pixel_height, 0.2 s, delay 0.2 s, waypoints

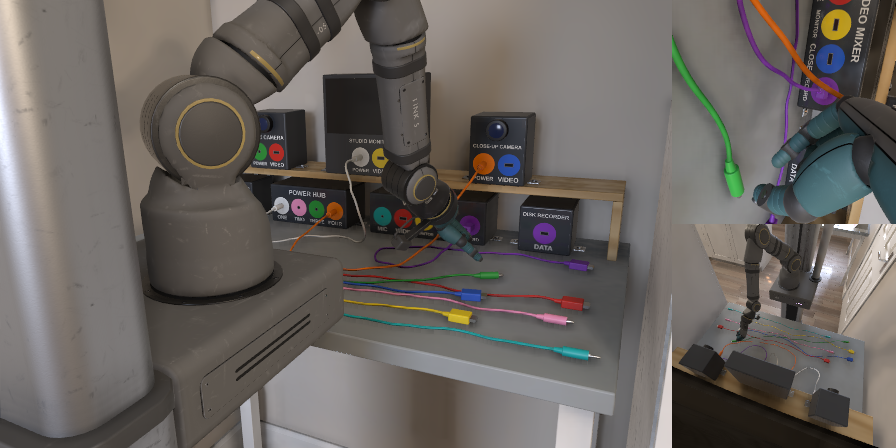R 222 316 897, 68 73 -4, 2 4 100, 9, tips 13 24 104, 13 55 105, 5 36 62. Base. Camera 363, -1 28 96, 100 3 0

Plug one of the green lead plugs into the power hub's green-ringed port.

R473256039500500500501t500500500i499501500m500500500 B500500500
